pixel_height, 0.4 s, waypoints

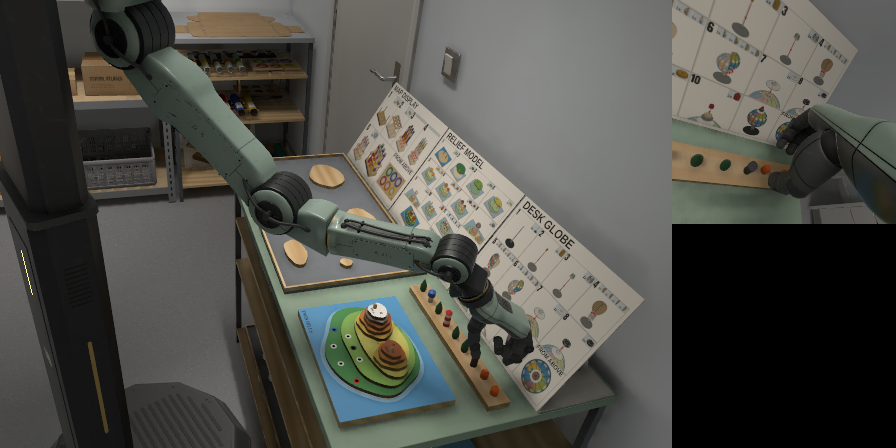R 381 815 847, 0 100 0, 100 0 -5, 41, tips 20 26 149, 31 86 150, 8 87 150, -13 49 80. Base. Camera 904, 5 54 84, 100 -8 0

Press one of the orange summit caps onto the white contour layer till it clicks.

R490352085500500500500t499499500m500500500r500500499 B500500499
